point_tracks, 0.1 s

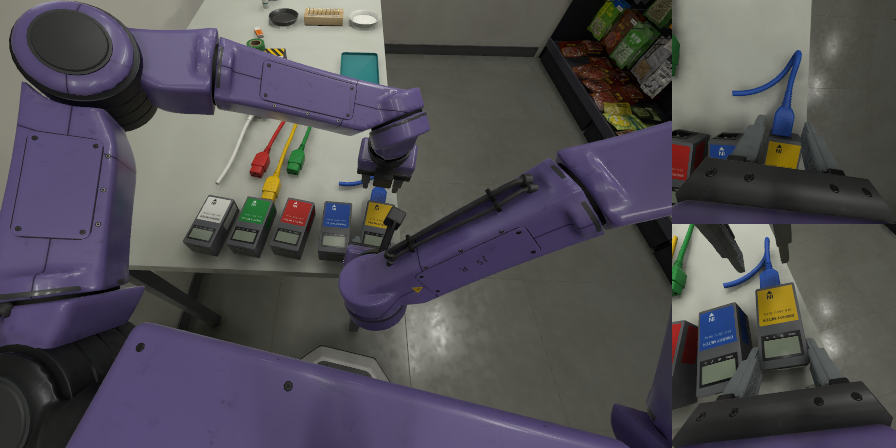R 76 47 558, 14 -18 97, 98 17 -10, 60. L 94 -86 585, 6 27 96, 98 17 -11, 50. Camera 540, 0 -51 -86
0: (372.8, 266.9, 0.442)
1: (353.4, 243.0, 0.563)
2: (393.2, 250.3, 0.554)
10: (387.1, 152.2, 0.469)
11: (397.1, 184.3, 0.581)
12: (363.6, 179.0, 0.588)

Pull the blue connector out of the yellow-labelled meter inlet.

0: (372.7, 266.8, 0.442)
1: (355.8, 243.4, 0.562)
2: (390.6, 249.9, 0.555)
10: (386.7, 156.0, 0.478)
11: (396.6, 186.9, 0.590)
12: (363.7, 181.7, 0.598)
